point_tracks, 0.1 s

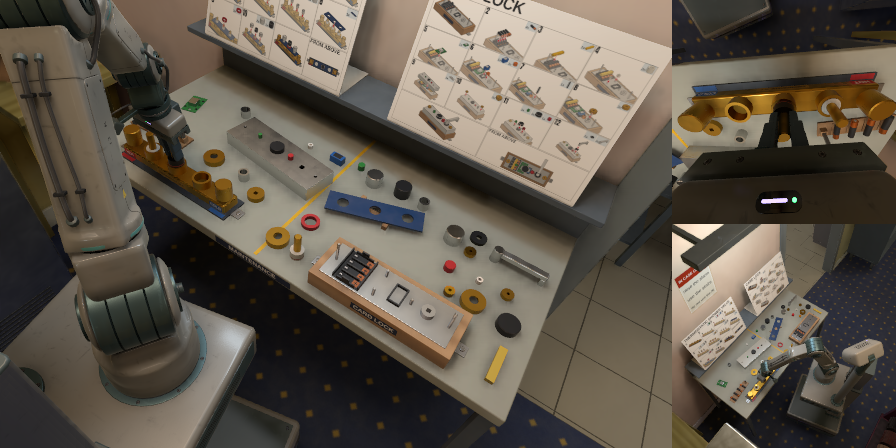R -353 -156 977, -1 54 84, -83 -47 30, 15. Base. Camera 745, 11 -66 -75
0: (154.4, 109.2, 0.876)
1: (178.5, 154.4, 0.972)
2: (166.9, 147.6, 0.982)
base: (0.000, 0.000, 0.000)

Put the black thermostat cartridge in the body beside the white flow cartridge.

0: (155.6, 114.2, 0.885)
1: (176.8, 157.2, 0.983)
2: (170.2, 153.3, 0.989)
